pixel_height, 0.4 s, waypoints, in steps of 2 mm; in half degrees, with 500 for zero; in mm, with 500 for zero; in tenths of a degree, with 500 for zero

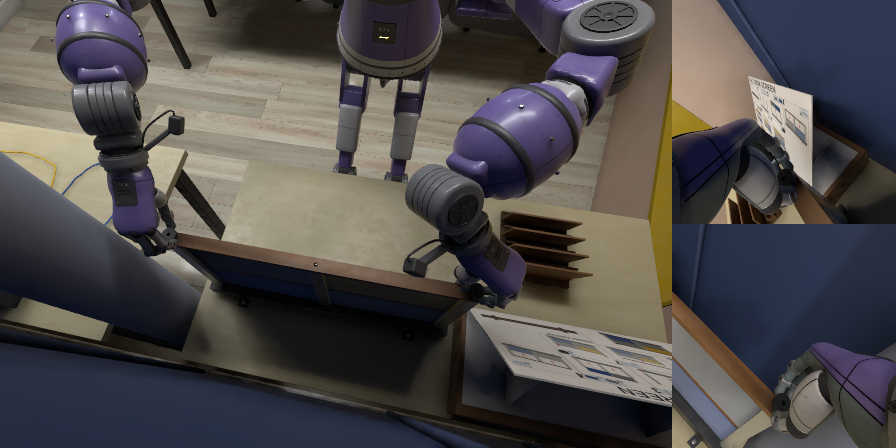R -313 589 258, 0 100 0, 2 0 -100, 18, tips 15 31 124, 24 63 125, 7 64 125, -10 40 63. L 197 590 152, 0 100 0, -89 0 45, 17, tips 16 -31 124, 23 -63 125, 6 -63 125, -10 -41 63. Base. Camera 1657, -4 91 42, 100 4 0

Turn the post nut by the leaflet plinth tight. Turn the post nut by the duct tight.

R168232535500578500484t503522492i498490497m499488495r500501495 L476289534500593500485t500482494i498511496m500510496r500500496 B500500500
